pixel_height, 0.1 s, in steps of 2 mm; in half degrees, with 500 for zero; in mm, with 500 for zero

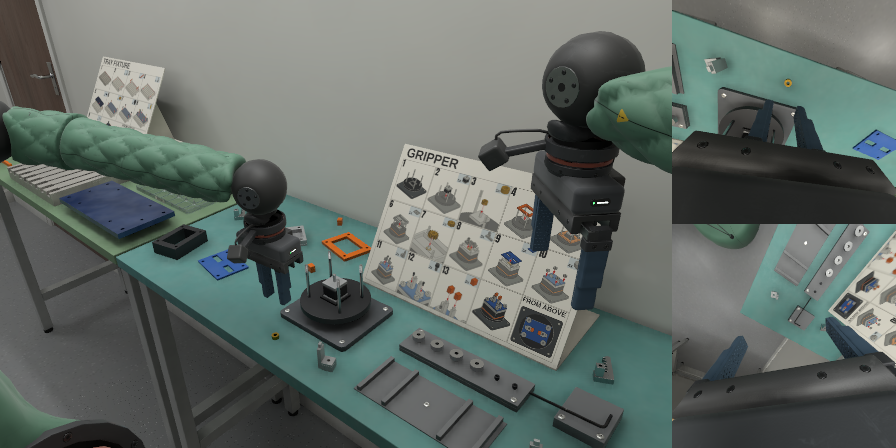R 236 334 515, -1 100 0, -3 0 100, 110. L -134 542 791, 3 100 3, -78 0 63, 30. Camera 1487, -2 46 89, 100 5 0

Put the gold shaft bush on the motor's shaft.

R560266576 L271308458497499503500
